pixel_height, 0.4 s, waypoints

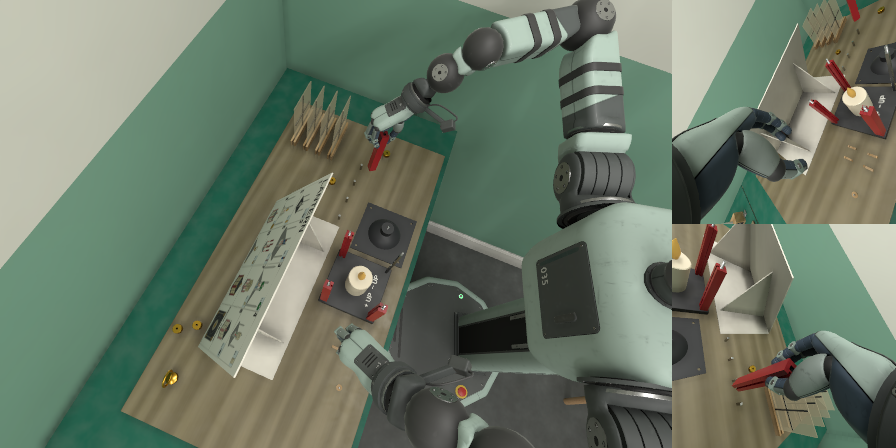R 160 645 480, 0 100 0, -97 0 -22, 13, tips 12 24 104, 20 49 106, 5 50 105, -8 35 47. L 88 590 17, -1 100 0, 68 0 -73, 39, tips 13 -14 104, 20 -66 105, 6 -66 105, -8 -34 55. Base. Camera 880, 8 92 38, 100 -8 0

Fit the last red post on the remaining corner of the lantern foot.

R389150273500444500487t502512497i499492497m499496498r500501499 L358351290500500500501t500500500i500500500m500500500r500500500 B500500500
